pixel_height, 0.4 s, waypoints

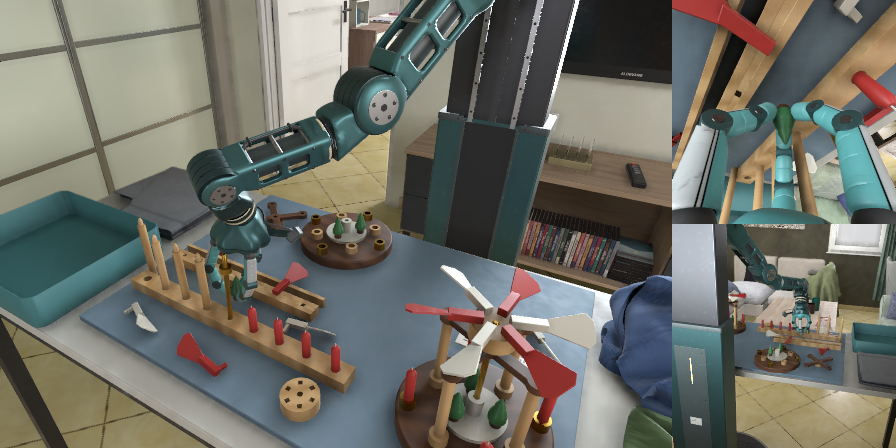R -174 507 616, -14 99 -9, -43 -14 -89, 18, tips 0 -17 151, 15 9 151, -15 9 152. Base. Camera 566, 0 52 86, 100 -1 0

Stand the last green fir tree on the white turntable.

R240272073480542510485t500511494i485492491m515491492 B500500500
